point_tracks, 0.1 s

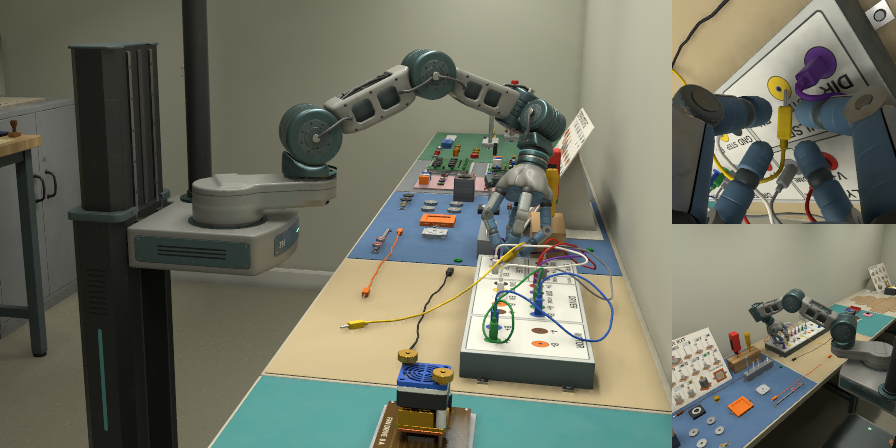R 339 39 1652, -28 93 -21, 96 27 -11, 32, tips 0 -26 158, 25 0 157, 0 25 158, -26 0 157. Base. Camera 525, 1 -97 -24
0: (525.2, 185.7, 1.678)
1: (497.5, 239.5, 1.655)
2: (523.7, 246.7, 1.649)
3: (0.000, -0.026, 0.158)
4: (0.025, 0.000, 0.157)
5: (0.000, 0.025, 0.158)
6: (-0.026, 0.000, 0.157)
base: (0.000, 0.000, 0.000)

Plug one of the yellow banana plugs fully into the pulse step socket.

0: (521.1, 191.2, 1.681)
1: (493.6, 245.1, 1.658)
2: (519.8, 252.1, 1.652)
4: (0.026, 0.000, 0.157)
